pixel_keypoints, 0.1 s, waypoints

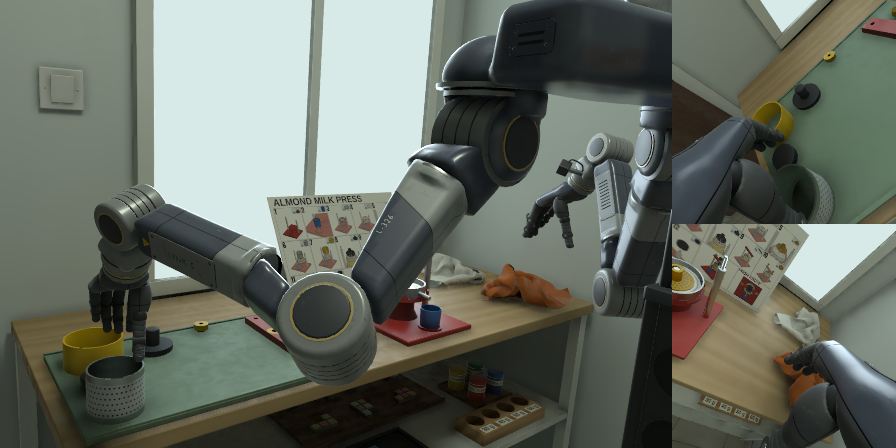R 489 31 1257, -5 98 18, -49 -18 85, 96, tips 15 -12 123, 21 106 124, 4 106 125, -13 107 122, -28 104 102. L -307 172 819, -6 98 19, 49 19 -85, 96, tips 15 11 123, 21 -104 125, 4 -105 125, -12 -106 122, -28 -104 102. Base. Camera 452, 6 -98 -18

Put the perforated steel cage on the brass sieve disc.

R715442500 L278569479284711477272666479t500501500i500499500m499500500r500501500l500500500 B500501500
